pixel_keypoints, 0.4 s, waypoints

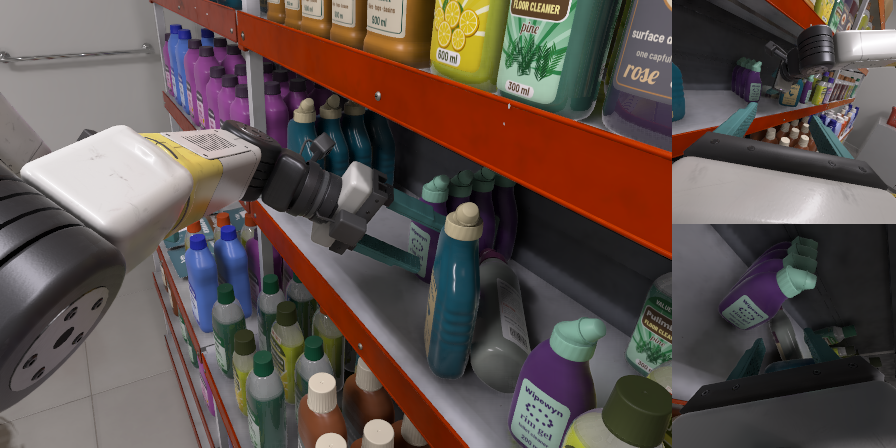R 120 28 659, 88 39 28, 47 -63 -62, 67. L -203 -12 706, 94 20 -27, -33 44 -83, 90. Camera 431, 2 -88 -48

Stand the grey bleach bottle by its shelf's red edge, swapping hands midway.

R567479539609592505658535523 L285461500
